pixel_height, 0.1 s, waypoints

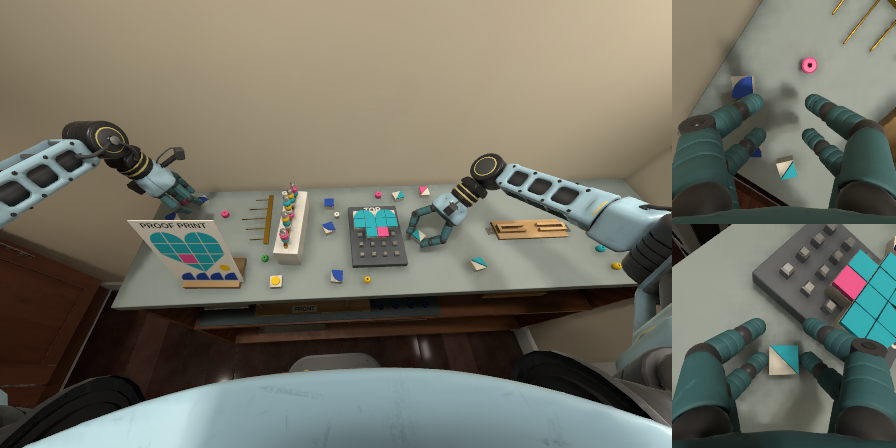R 226 541 324, -58 75 -31, -65 -21 73, 32, tips 19 -23 131, 19 24 131, -19 24 131, -19 -24 131. L -398 482 400, 18 97 16, 65 0 -76, 36, tips 19 26 131, 19 -26 131, -19 -26 131, -19 26 131. Base. Head -3 56. Camera 572, 0 83 55, 100 0 0

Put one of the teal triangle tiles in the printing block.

R418234031500499500494t500503500i500497500m500497500r500503500 L187199090500499500499t500500500i500500500m500501499r500499499 B500501500
